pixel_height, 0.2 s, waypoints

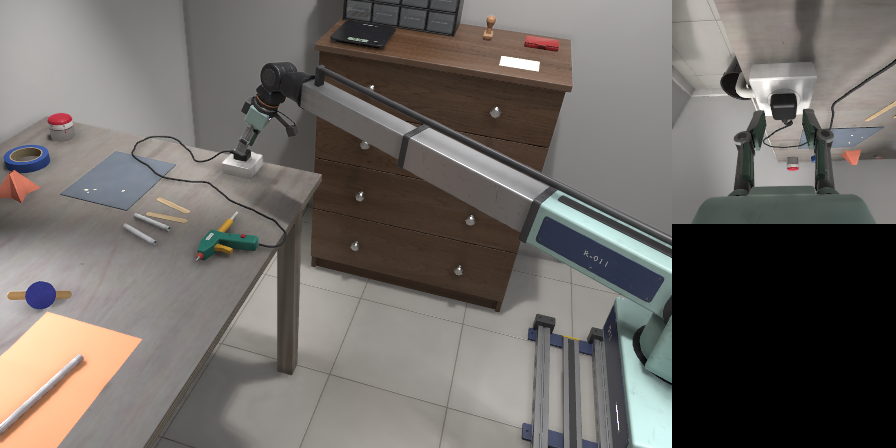R -197 776 1425, -40 91 12, -29 -1 -96, 48. Base. Camera 855, 3 58 81, 100 -6 0

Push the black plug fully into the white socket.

R258123147500499499540 B500500500
